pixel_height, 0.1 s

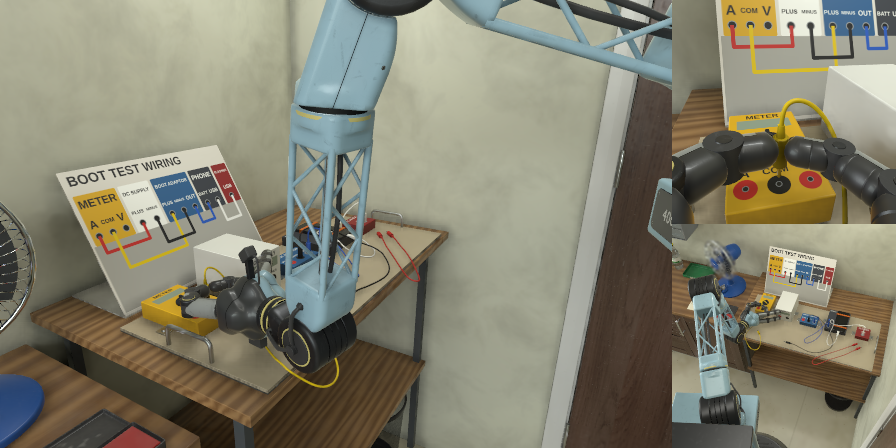R -226 367 740, -73 9 68, 68 3 73, 4, tips 0 -16 159, 30 126 156, 0 11 160, -30 125 157. Base. Camera 452, 0 32 95, 100 0 0

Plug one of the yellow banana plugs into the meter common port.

R207288081500500500496t500516489i500500500m500477485r500500500 B500500500
